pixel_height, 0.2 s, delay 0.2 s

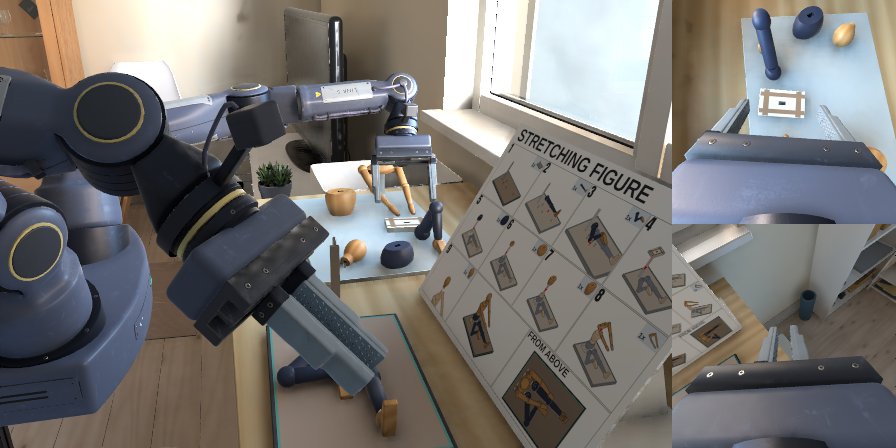R 11 233 332, 72 61 -32, -41 1 -91, 17. L 130 394 1118, 1 79 -61, -100 0 -3, 98. Base. Camera 462, -1 38 93, 100 2 0

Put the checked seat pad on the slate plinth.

R358360229 L404197062500500500503 B500500500
